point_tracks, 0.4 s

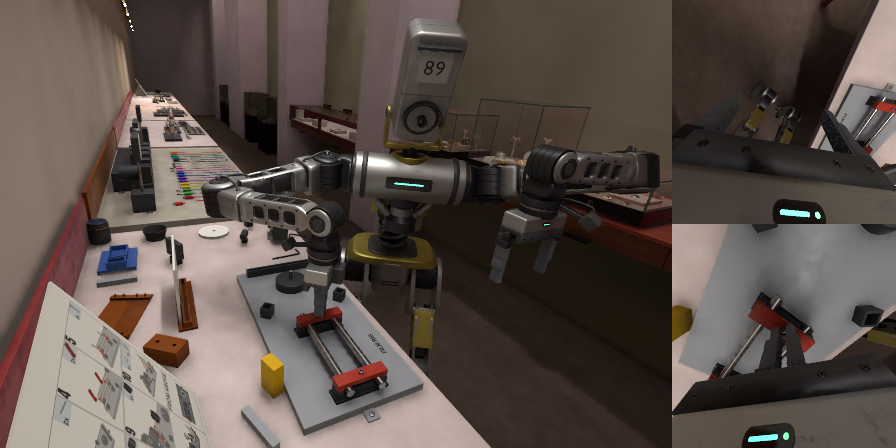R -34 183 774, -7 92 38, 23 -36 91, 8. L 354 90 693, -7 92 38, -91 10 -40, 110. Base. Camera 1354, 7 -92 -38
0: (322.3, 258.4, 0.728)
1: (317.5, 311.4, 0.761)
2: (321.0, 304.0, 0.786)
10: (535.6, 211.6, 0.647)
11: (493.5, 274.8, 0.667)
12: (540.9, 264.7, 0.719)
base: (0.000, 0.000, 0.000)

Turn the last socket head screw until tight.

0: (321.6, 258.4, 0.728)
1: (322.8, 313.4, 0.756)
2: (315.0, 302.1, 0.791)
10: (535.5, 211.5, 0.647)
11: (493.4, 274.7, 0.667)
12: (540.8, 264.6, 0.719)
